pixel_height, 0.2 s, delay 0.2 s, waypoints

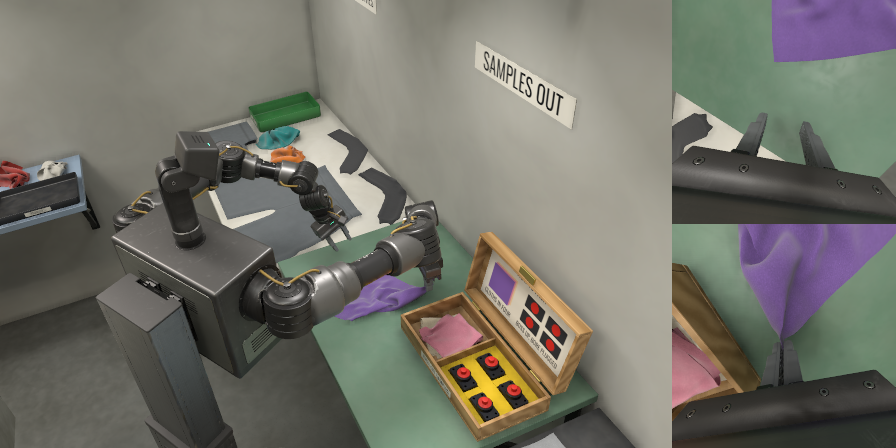R 161 1325 1360, 4 100 5, -24 -4 97, 2. L -103 1275 1542, 32 94 7, -79 31 -53, 46. Base. Camera 1376, -6 61 79, 100 9 0

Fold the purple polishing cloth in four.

R425283051500500500498 L343242101500501500500 B500500487
